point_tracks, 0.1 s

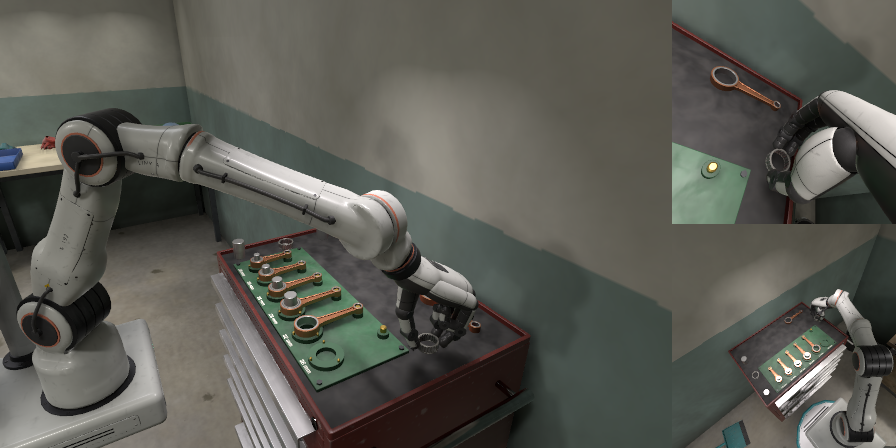R 170 207 765, 0 91 42, 94 -14 30, 32, tips 22 38 176, 34 92 178, 9 92 178, -14 58 81, -31 58 73. Base. Camera 562, -1 -91 -41
0: (433.5, 279.8, 0.715)
1: (414.8, 338.6, 0.757)
2: (439.7, 332.2, 0.773)
3: (0.022, 0.038, 0.176)
4: (0.034, 0.092, 0.178)
5: (0.009, 0.092, 0.178)
6: (-0.014, 0.058, 0.081)
7: (-0.031, 0.058, 0.073)
base: (0.000, 0.000, 0.000)

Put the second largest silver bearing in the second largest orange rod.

0: (408.4, 267.3, 0.722)
1: (393.0, 325.7, 0.765)
2: (410.8, 321.4, 0.778)
3: (0.022, 0.049, 0.174)
4: (0.033, 0.087, 0.177)
5: (0.009, 0.088, 0.176)
6: (-0.014, 0.059, 0.080)
7: (-0.030, 0.059, 0.072)
